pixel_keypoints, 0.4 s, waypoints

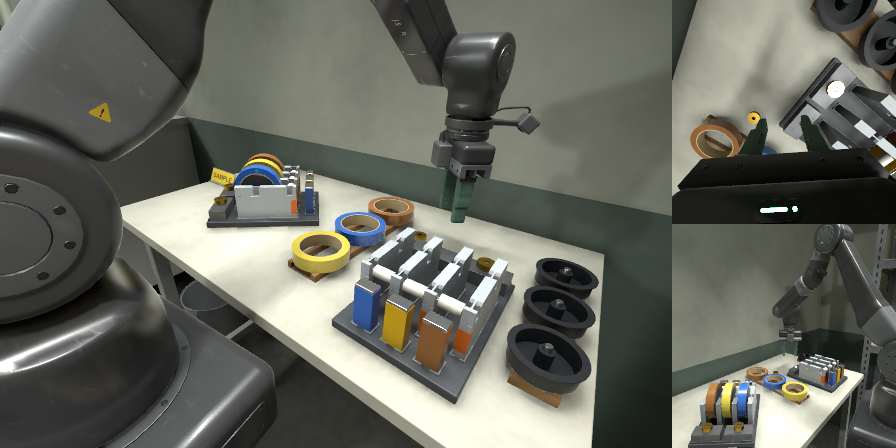R 202 -27 543, -1 89 46, 3 46 -89, 48. Base. Camera 331, 1 -89 -46

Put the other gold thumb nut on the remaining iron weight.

R613365557588456539617474564 B500500500
